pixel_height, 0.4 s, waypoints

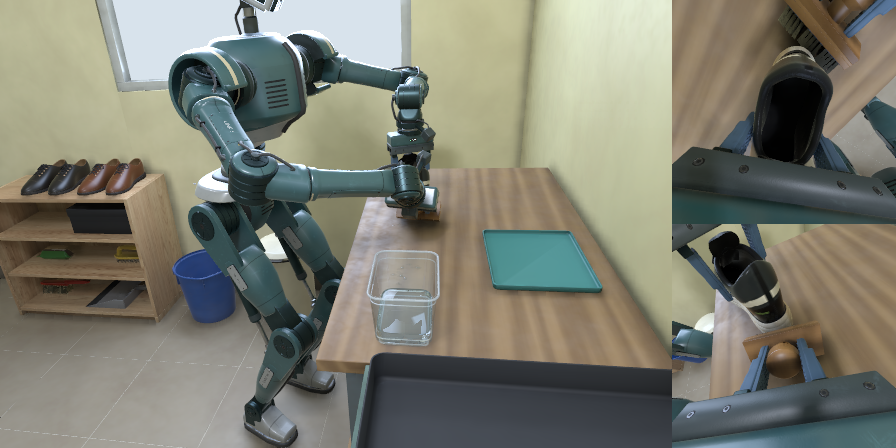R 163 471 1091, 24 59 77, 94 4 -33, 37. L 166 443 1235, 0 100 1, -98 0 -18, 70. Base. Camera 517, -3 42 91, 100 7 0

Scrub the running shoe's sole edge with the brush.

R403206047500501499463 L411176074499510500491 B500500500
